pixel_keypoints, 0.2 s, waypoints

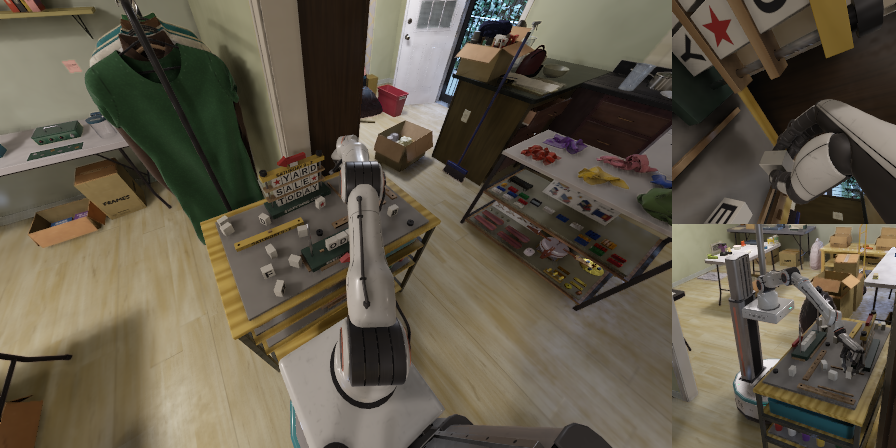R 65 -282 1189, 41 37 83, -55 -63 55, 21, tips 21 43 176, 34 86 177, 9 86 177, -14 60 80, -31 59 72. Base. Head -31 49. Camera 804, 0 -66 -75

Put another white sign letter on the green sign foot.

R499392459510420456509417451t502524493i498487496m499489495r500501500l501500500 B501501500 E502500
